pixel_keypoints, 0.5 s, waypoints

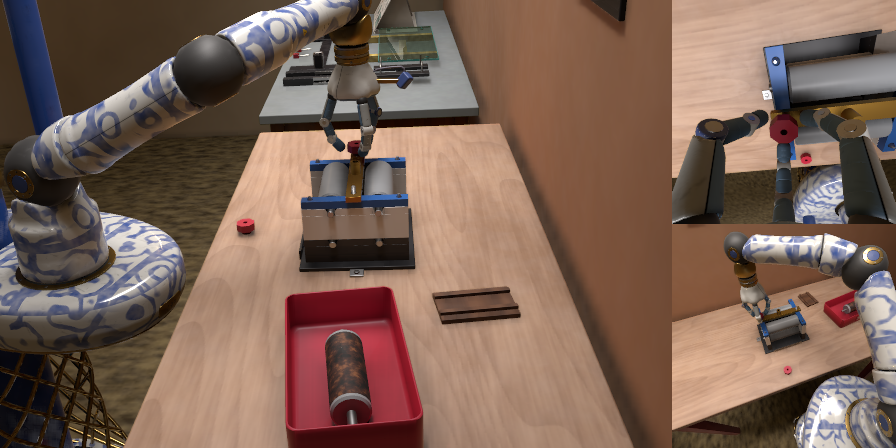R 38 -145 1356, 7 89 44, -65 37 -66, 42, tips 0 -29 146, 25 15 147, -25 14 147. Base. Camera 627, -6 -89 -44

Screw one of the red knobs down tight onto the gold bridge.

R515281501527372498510385504t500505500i496497500m505497500 B501500500
